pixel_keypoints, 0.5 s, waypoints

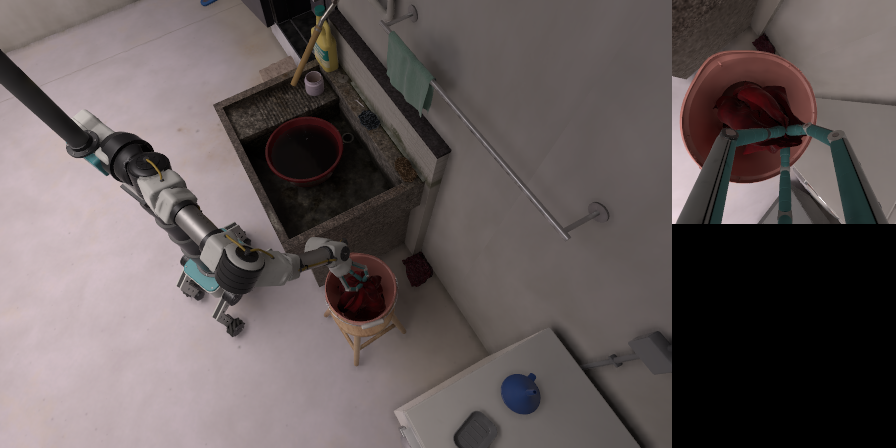R 95 209 1490, 51 44 74, 58 46 -67, 7, tips 0 -4 197, 6 7 199, -13 10 197. Base. Camera 2230, -9 -42 -90

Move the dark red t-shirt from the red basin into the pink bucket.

R515581567521587576533606555t500536480i452470466m541474475 B500500500
